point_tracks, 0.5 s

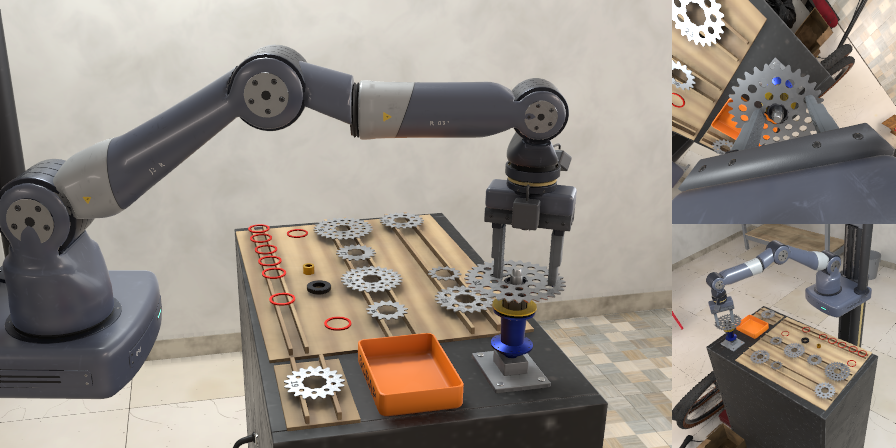R 257 64 1119, 2 93 36, 93 11 -34, 62. Base. Camera 624, -1 -93 -36
0: (530.4, 186.4, 1.076)
1: (494.4, 266.2, 1.133)
2: (555.3, 274.3, 1.106)
base: (0.000, 0.000, 0.000)

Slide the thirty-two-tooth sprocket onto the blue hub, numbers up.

0: (530.2, 192.0, 1.079)
1: (494.5, 271.4, 1.136)
2: (555.2, 279.4, 1.108)
